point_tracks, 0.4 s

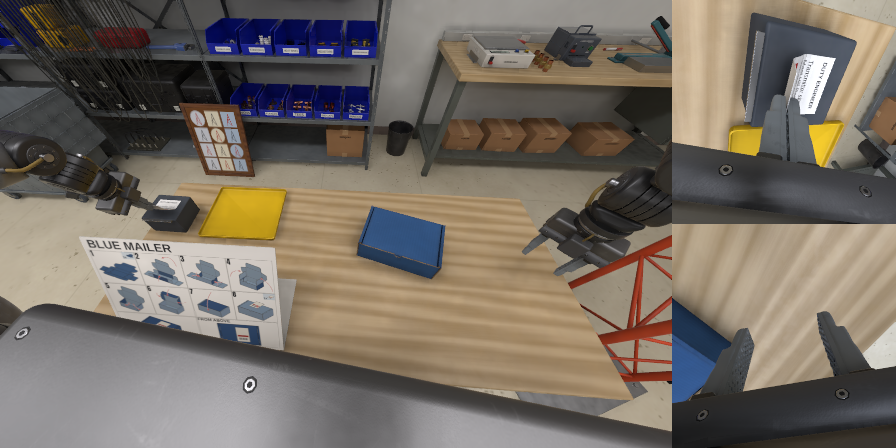R 477 81 513, 0 59 81, 64 62 -46, 59. L -589 -56 703, 3 28 96, 8 -96 27, 0. Base. Head 10 54. Camera 662, 0 -59 -80
0: (591.7, 228.3, 0.416)
1: (525.6, 246.8, 0.531)
2: (562.3, 270.7, 0.495)
10: (109.0, 188.8, 0.587)
11: (148.1, 202.0, 0.705)
12: (146.1, 208.0, 0.700)
base: (0.000, 0.000, 0.000)
head: (0.175, 0.934)

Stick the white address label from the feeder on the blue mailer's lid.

0: (591.5, 228.2, 0.416)
1: (525.5, 246.7, 0.531)
2: (562.2, 270.6, 0.495)
10: (98.6, 172.0, 0.561)
11: (141.7, 185.6, 0.680)
12: (140.0, 192.1, 0.676)
